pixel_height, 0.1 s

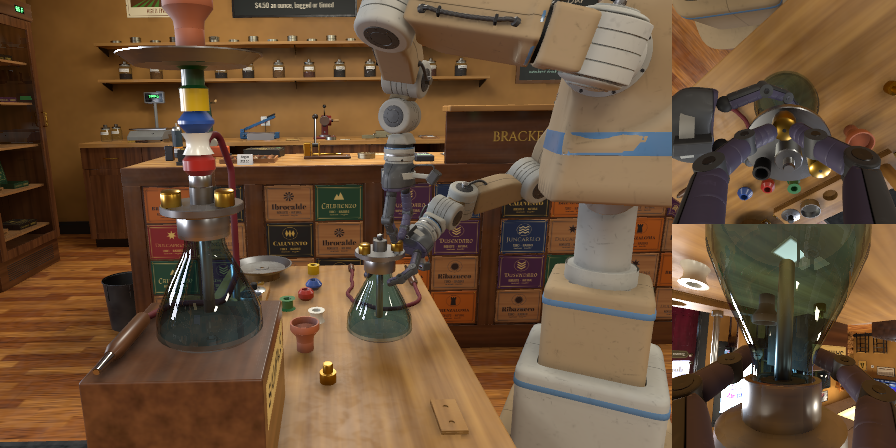R 91 341 991, -68 46 -58, 65 0 -76, 49, tips 0 -33 146, 0 32 146. L 122 247 969, 0 100 0, -56 0 -83, 10, tips 0 13 145, 0 -14 146. Base. Camera 462, 0 22 97, 100 1 0

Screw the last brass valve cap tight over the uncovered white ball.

R381277117500500499485t500524493i500466487 L397235213499555501490t500497499i500508498 B500500500
